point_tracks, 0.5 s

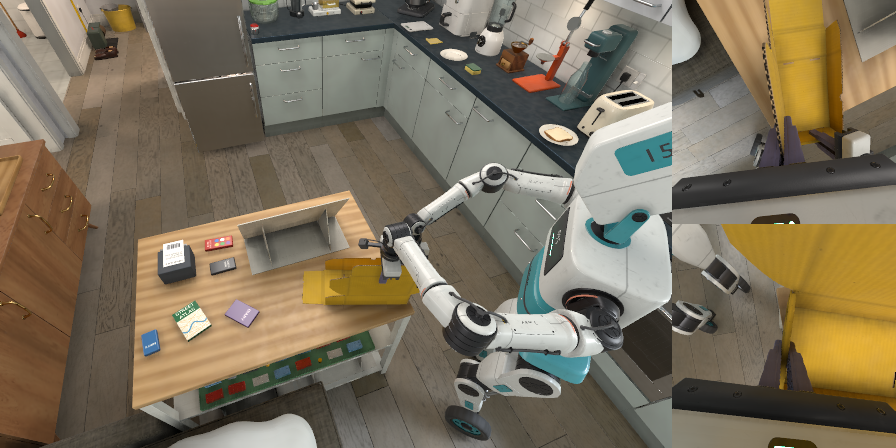R 266 217 1285, -1 83 55, -100 0 -3, 10. L 154 181 1096, -4 59 81, -2 -81 59, 3. Base. Camera 1913, 2 -65 -76
0: (407.8, 254.7, 1.218)
1: (407.4, 278.8, 1.285)
2: (399.8, 278.9, 1.284)
10: (387.7, 259.5, 0.999)
11: (381.4, 274.6, 1.102)
12: (382.0, 280.7, 1.089)
base: (0.000, 0.000, 0.000)

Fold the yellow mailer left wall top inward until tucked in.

0: (406.4, 258.3, 1.235)
1: (405.5, 281.9, 1.302)
2: (399.0, 282.0, 1.301)
10: (387.1, 262.4, 1.011)
11: (381.3, 277.6, 1.113)
12: (381.9, 283.0, 1.101)
